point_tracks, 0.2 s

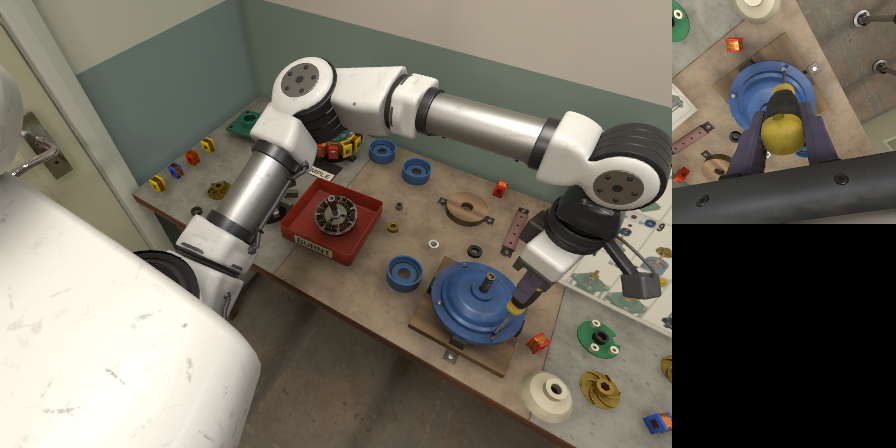R 274 87 533, -1 63 78, -79 47 -39, 30. Base. Camera 1499, -1 -63 -77
0: (571.2, 232.6, 0.440)
1: (539.7, 275.5, 0.542)
2: (518.7, 294.4, 0.523)
base: (0.000, 0.000, 0.000)

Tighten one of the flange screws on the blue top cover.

0: (570.2, 232.4, 0.440)
1: (530.1, 273.8, 0.544)
2: (527.9, 297.0, 0.520)
